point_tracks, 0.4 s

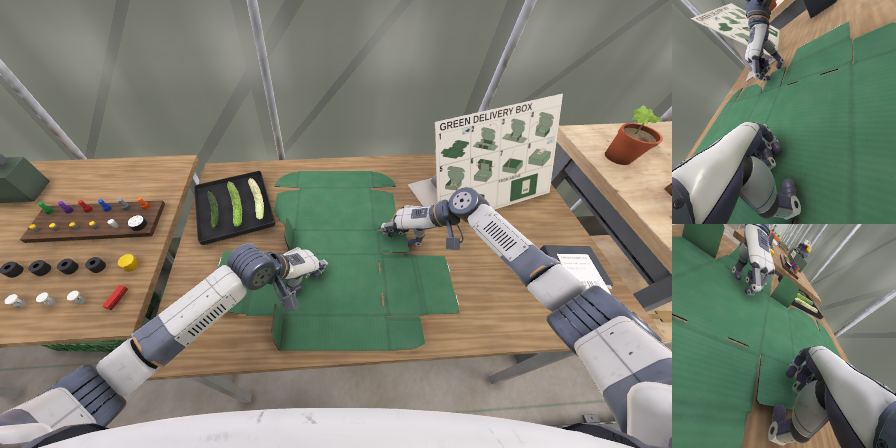R 181 46 825, -13 56 82, -94 -32 7, 27, tips 15 17 107, 16 75 107, 6 44 74, -10 40 66, -21 39 60. L -73 153 756, 2 59 81, -77 53 -37, 25, tips 17 -19 106, 16 -75 108, 6 -44 74, -10 -40 66, -22 -39 60. Base. Head 0 53. Camera 1491, 0 -61 -79
0: (412.6, 214.4, 0.727)
1: (405.9, 241.6, 0.823)
2: (390.1, 236.3, 0.827)
3: (0.015, 0.017, 0.107)
4: (0.016, 0.075, 0.107)
5: (0.006, 0.044, 0.074)
6: (-0.010, 0.040, 0.066)
7: (-0.021, 0.039, 0.060)
10: (302.1, 258.9, 0.659)
11: (300.2, 286.4, 0.747)
12: (314.0, 276.1, 0.764)
13: (0.017, -0.019, 0.106)
14: (0.016, -0.075, 0.108)
15: (0.006, -0.044, 0.074)
16: (-0.010, -0.040, 0.066)
17: (-0.022, -0.039, 0.060)
base: (0.000, 0.000, 0.000)
head: (-0.001, 0.918)

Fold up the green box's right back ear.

0: (415.5, 207.2, 0.700)
1: (401.0, 234.3, 0.799)
2: (387.0, 227.5, 0.798)
3: (0.017, 0.021, 0.106)
5: (0.006, 0.043, 0.075)
10: (301.7, 262.5, 0.670)
11: (300.2, 289.5, 0.759)
12: (314.2, 278.9, 0.775)
13: (0.018, -0.018, 0.109)
14: (0.015, -0.076, 0.108)
17: (-0.021, -0.039, 0.060)
